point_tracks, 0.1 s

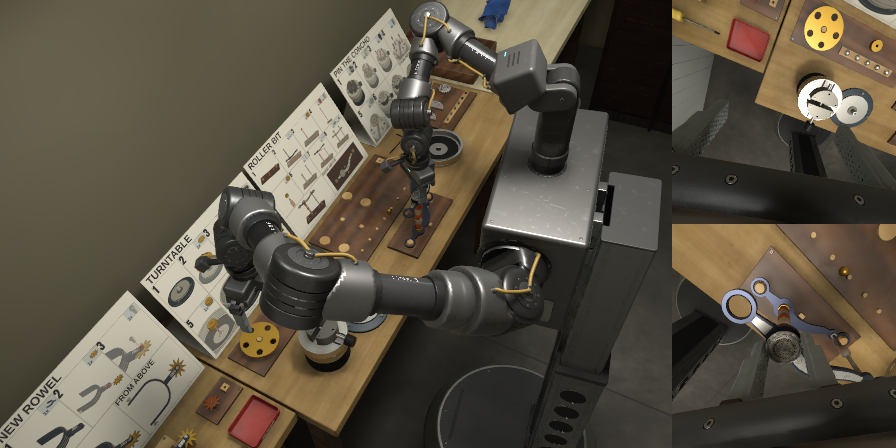R 226 -82 1682, 11 65 75, -41 -66 63, 35. L -160 164 1257, 12 65 75, 36 -73 58, 110. Base. Camera 2261, -12 -65 -75
0: (416.1, 162.1, 1.592)
1: (421.5, 199.7, 1.665)
2: (411.8, 187.4, 1.699)
10: (244.4, 267.8, 1.167)
11: (270.7, 277.7, 1.295)
12: (243.8, 328.4, 1.219)
base: (0.000, 0.000, 0.000)

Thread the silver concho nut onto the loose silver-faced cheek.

0: (416.2, 162.9, 1.593)
1: (416.7, 196.8, 1.677)
2: (417.0, 191.6, 1.689)
10: (244.2, 267.8, 1.167)
11: (270.6, 277.7, 1.295)
12: (243.6, 328.4, 1.219)
